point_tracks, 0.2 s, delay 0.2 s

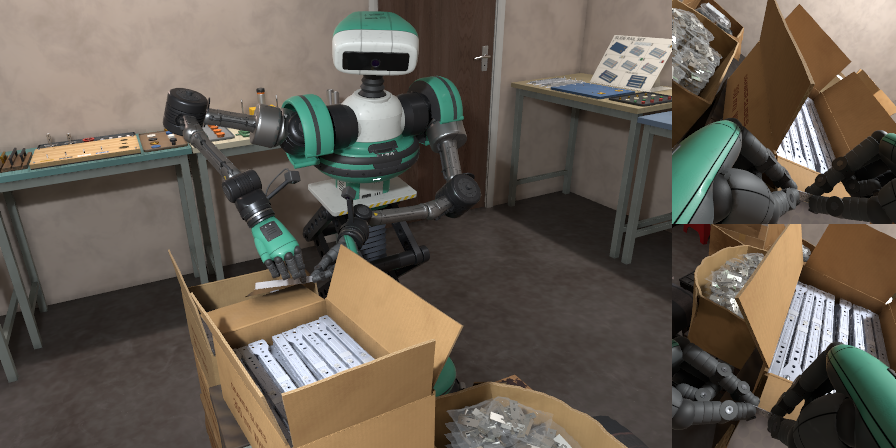R -73 109 1138, 32 82 48, 42 33 -84, 0, tips 15 41 124, 17 52 126, 6 43 68, -10 40 61, -21 40 55. L -40 110 1157, -79 46 -41, -59 -39 70, 0, tips 15 -43 124, 17 -52 126, 7 -45 63, -10 -43 56, -22 -42 51. Base. Camera 1483, -5 -92 -40
0: (278.1, 228.7, 1.080)
1: (297.9, 274.0, 1.147)
2: (301.5, 278.0, 1.130)
3: (0.015, 0.041, 0.124)
4: (0.017, 0.052, 0.126)
5: (0.006, 0.043, 0.068)
6: (-0.010, 0.040, 0.061)
7: (-0.021, 0.040, 0.055)
10: (360.0, 248.5, 1.206)
11: (312.9, 273.6, 1.164)
12: (318.4, 278.0, 1.150)
13: (0.015, -0.043, 0.124)
14: (0.017, -0.052, 0.126)
15: (0.007, -0.045, 0.063)
16: (-0.010, -0.043, 0.056)
17: (-0.022, -0.042, 0.051)
base: (0.000, 0.000, 0.000)

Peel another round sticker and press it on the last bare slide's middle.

0: (276.1, 227.7, 1.078)
1: (296.1, 273.1, 1.144)
2: (299.7, 277.2, 1.128)
3: (0.016, 0.048, 0.121)
4: (0.018, 0.044, 0.123)
5: (0.006, 0.043, 0.064)
6: (-0.010, 0.040, 0.058)
7: (-0.021, 0.041, 0.052)
10: (359.9, 248.4, 1.206)
11: (312.9, 273.6, 1.164)
12: (318.4, 278.0, 1.150)
13: (0.019, -0.068, 0.113)
14: (0.022, -0.026, 0.112)
16: (-0.011, -0.042, 0.056)
17: (-0.021, -0.042, 0.051)
base: (0.000, 0.000, 0.001)
